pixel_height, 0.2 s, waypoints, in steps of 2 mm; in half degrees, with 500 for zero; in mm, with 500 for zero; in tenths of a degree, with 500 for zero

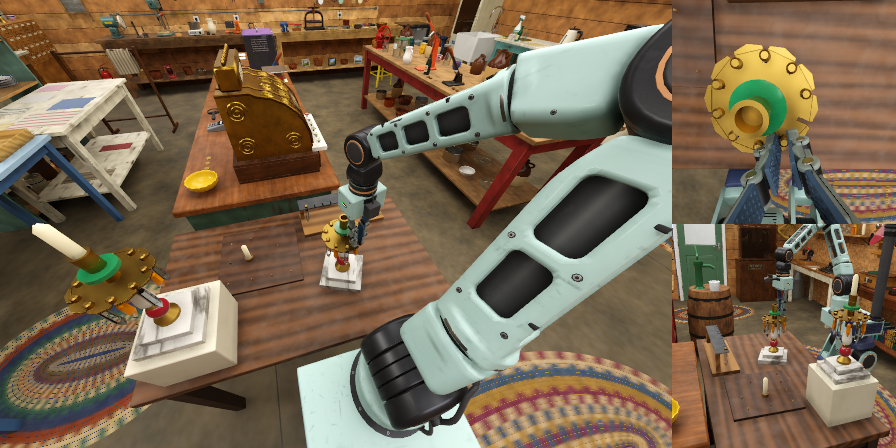R 60 495 397, 0 100 0, 86 0 52, 11. Base. Camera 1523, 0 74 67, 100 0 0

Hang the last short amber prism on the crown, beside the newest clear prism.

R356237514500500500506 B500499500
